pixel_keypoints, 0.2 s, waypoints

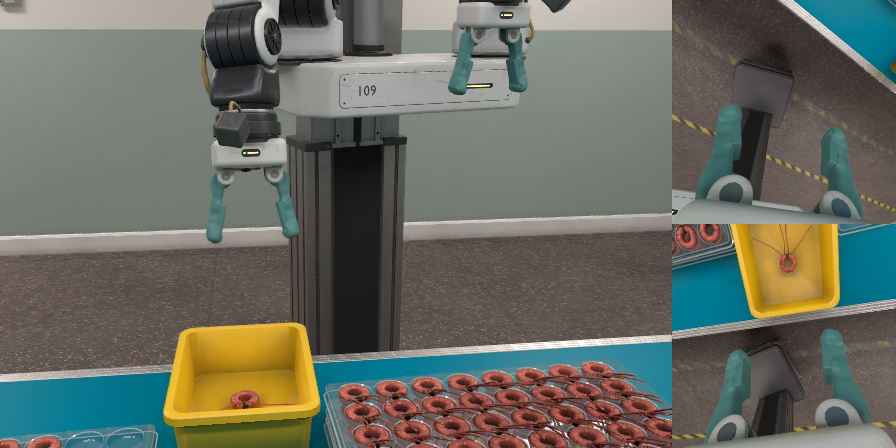R -87 4 695, 5 100 7, -97 6 -22, 63. L 182 -168 794, 0 96 29, -91 12 -40, 72. Camera 358, 0 -96 -29

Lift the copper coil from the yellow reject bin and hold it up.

R402391453447568447368576449 L658136499
